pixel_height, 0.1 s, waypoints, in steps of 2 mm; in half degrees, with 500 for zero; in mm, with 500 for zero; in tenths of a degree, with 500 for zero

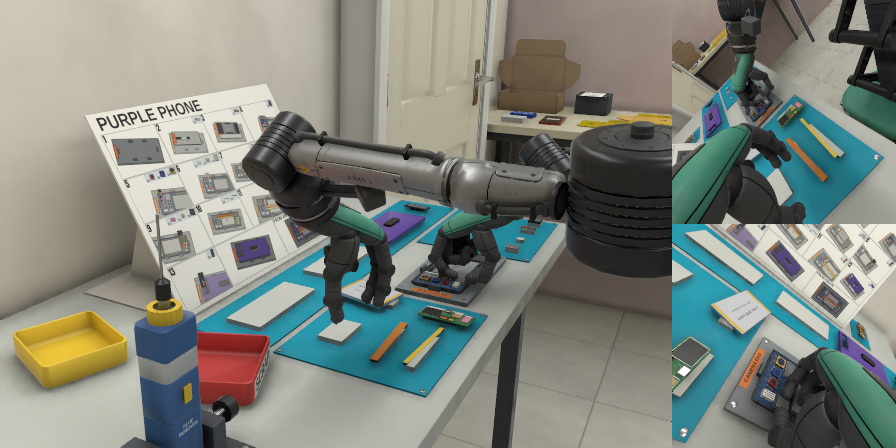R 189 402 940, -2 100 -2, -85 0 52, 4, tips 18 31 106, 19 57 108, 6 44 68, -10 41 61, -21 40 55. L 26 338 728, 0 100 0, -66 0 -75, 49, tips 15 -15 124, 23 -79 125, 6 -79 125, -10 -40 66, -22 -39 60. Base. Camera 1263, 0 31 95, 100 -1 0

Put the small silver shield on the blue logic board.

R459281430500500500501t500500500i499502500m500500500r500500500l501500501 L355302462500499499501t500500500i500499500m500500500r500500500l501500500 B500500500
